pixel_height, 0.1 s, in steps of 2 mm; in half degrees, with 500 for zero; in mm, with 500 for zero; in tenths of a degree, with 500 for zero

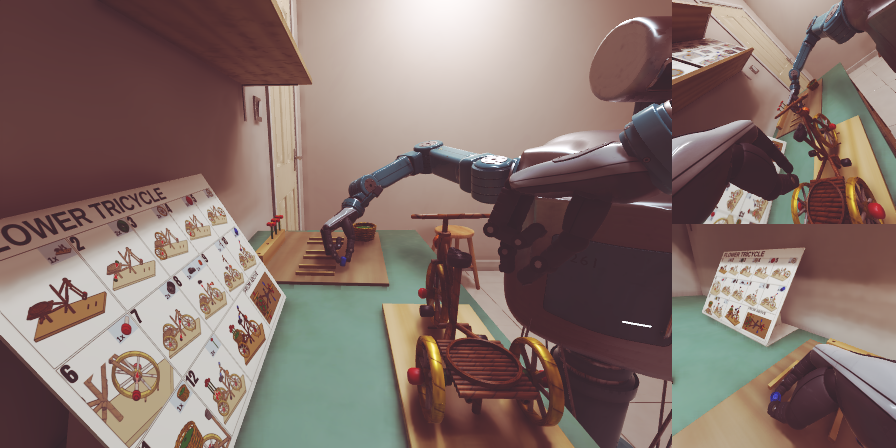R 11 280 741, 16 82 -55, -96 0 -28, 3, tips 15 33 124, 16 57 125, 6 44 69. L 185 125 301, -19 97 17, 49 25 -83, 0, tips 15 -37 124, 16 -57 126, 6 -44 74. Base. Camera 1121, 0 25 97, 100 1 0

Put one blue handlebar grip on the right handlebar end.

R343249431498494498497t501512496i502489496m500500498 Lt500500500i500500499m500500499 B500500500
